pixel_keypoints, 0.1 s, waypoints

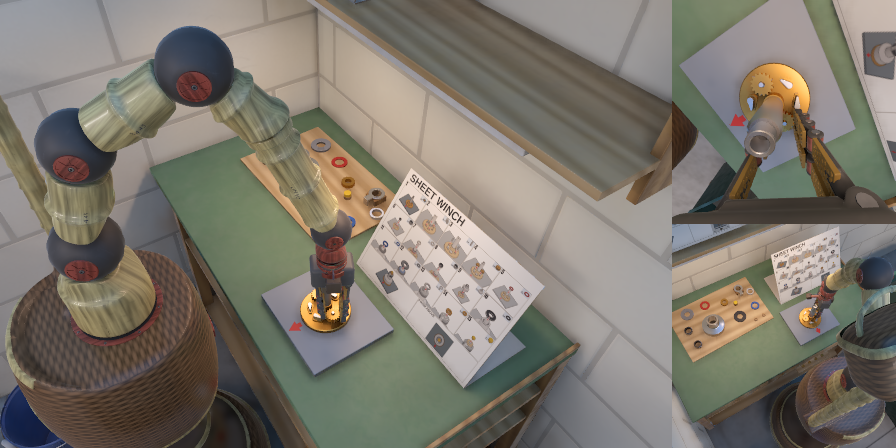R -8 200 1248, 1 69 72, 100 -7 6, 31. Base. Camera 1104, 0 -69 -72

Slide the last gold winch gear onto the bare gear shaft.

R495580500483628500509626500 B500500500
